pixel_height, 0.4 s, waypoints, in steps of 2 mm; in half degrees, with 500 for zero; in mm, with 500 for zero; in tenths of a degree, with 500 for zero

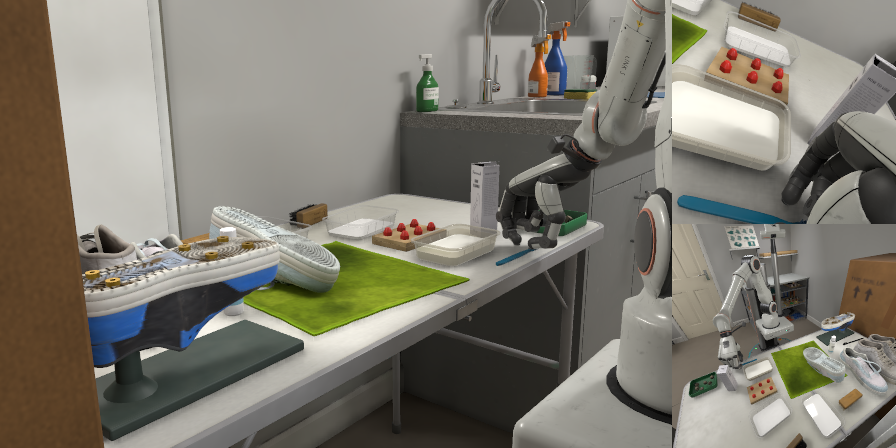R 351 361 1204, -12 99 -7, -49 0 87, 8, tips 24 45 155, 25 88 156, 9 61 105, -14 57 94, -31 56 85. Base. Camera 1072, -1 24 97, 100 3 0

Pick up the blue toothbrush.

R524254348501500500500t500500500i500500501m500500500r500500500l500500500 B500500500
